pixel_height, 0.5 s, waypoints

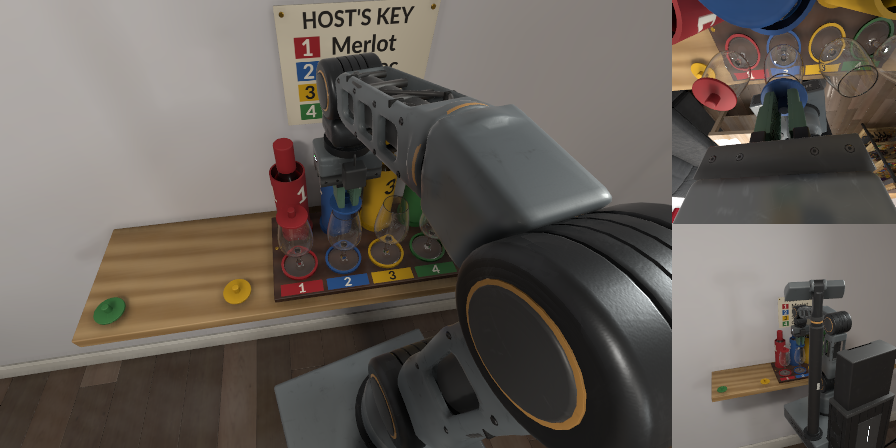R 17 380 379, 0 100 0, 97 0 24, 13. Base. Camera 592, 0 77 64, 100 0 0

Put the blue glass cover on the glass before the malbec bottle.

R344199200500499499487 B500500500
